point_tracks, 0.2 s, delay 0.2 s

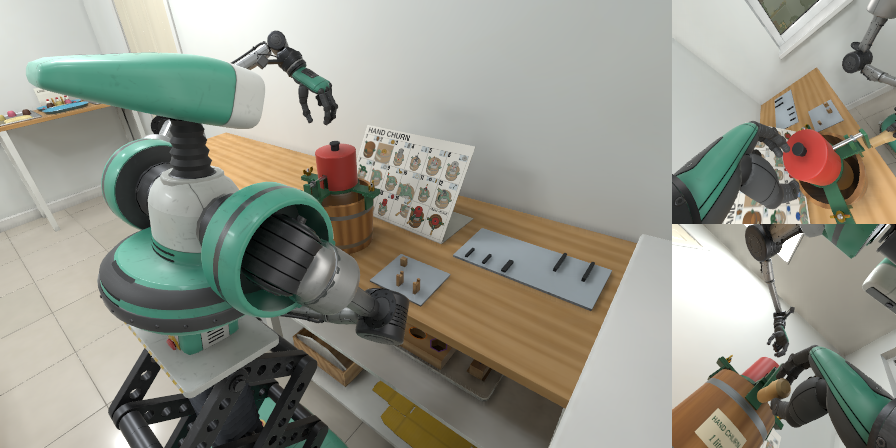R -112 8 1003, 61 -46 64, -29 -89 -36, 25, tips 15 27 124, 24 68 125, 6 66 125, -10 43 56, -22 42 51. L -49 -295 1048, 13 84 53, -86 -18 48, 43, tips 15 -18 124, 23 -75 125, 6 -76 126, -10 -40 66, -22 -39 59. Base. Camera 669, -9 -85 -52
0: (260.3, 248.7, 0.926)
1: (296.2, 233.5, 1.011)
2: (290.6, 218.6, 0.995)
3: (0.015, 0.027, 0.124)
4: (0.024, 0.068, 0.125)
5: (0.006, 0.066, 0.125)
6: (-0.010, 0.043, 0.056)
7: (-0.022, 0.042, 0.051)
10: (310.7, 72.9, 0.985)
11: (308.4, 117.4, 1.064)
12: (327.0, 118.3, 1.033)
13: (0.015, -0.018, 0.124)
14: (0.023, -0.075, 0.125)
15: (0.006, -0.076, 0.126)
16: (-0.010, -0.040, 0.066)
17: (-0.022, -0.039, 0.059)
base: (0.000, 0.000, 0.000)

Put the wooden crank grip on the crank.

0: (260.3, 248.7, 0.926)
1: (297.4, 236.8, 1.015)
2: (289.3, 215.1, 0.991)
3: (0.016, 0.016, 0.124)
4: (0.024, 0.078, 0.125)
5: (0.006, 0.077, 0.125)
6: (-0.010, 0.041, 0.061)
7: (-0.021, 0.040, 0.055)
10: (310.8, 72.9, 0.985)
11: (308.4, 117.4, 1.064)
12: (327.1, 118.4, 1.033)
16: (-0.010, -0.041, 0.066)
17: (-0.021, -0.039, 0.059)
